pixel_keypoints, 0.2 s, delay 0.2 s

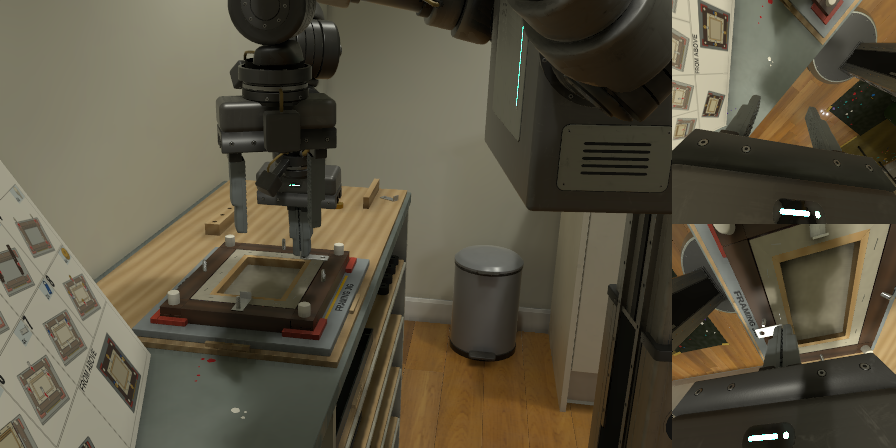R -49 32 1083, 2 89 45, -98 -7 18, 1. L -59 -7 760, -1 95 32, 97 -7 22, 64. Base. Camera 472, 1 -95 -32

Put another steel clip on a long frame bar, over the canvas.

R462422501470537502459536501 L439311500 B500500500
